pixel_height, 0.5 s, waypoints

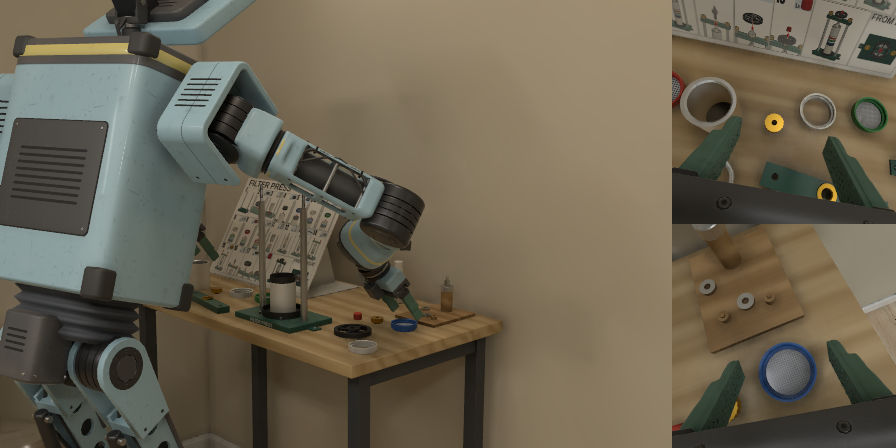R 155 525 1984, 51 79 33, 54 0 -84, 79. L -337 455 2288, 47 79 40, 64 0 -76, 78. Base. Camera 570, 0 16 99, 100 0 0

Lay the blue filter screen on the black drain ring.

R404317025500500500500 L203251115 B501500500
